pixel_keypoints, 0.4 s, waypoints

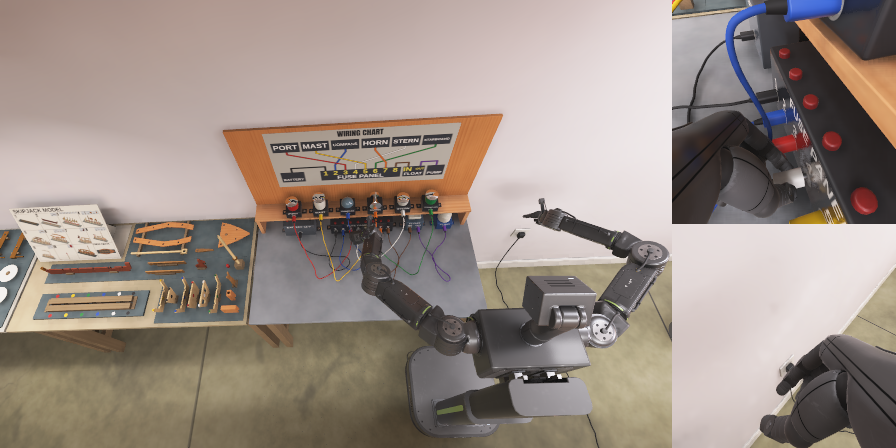R 831 -37 1527, -43 3 90, 89 -17 43, 12, tips 12 22 105, 13 57 105, 6 37 62, -8 33 55, -18 33 50. L 107 42 1705, 22 -10 97, 95 -22 -24, 0, tips 7 -32 103, 13 -51 106, 5 -37 53, -8 -36 47, -18 -35 43. Base. Camera 1538, -6 -50 -87

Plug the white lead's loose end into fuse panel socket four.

R717483501688486503691485499t500500500i500500500m500500500r500500500l500500500 L518514501524509501520510501t509473486i507533482m500500500r500500500l500500500 B500500500
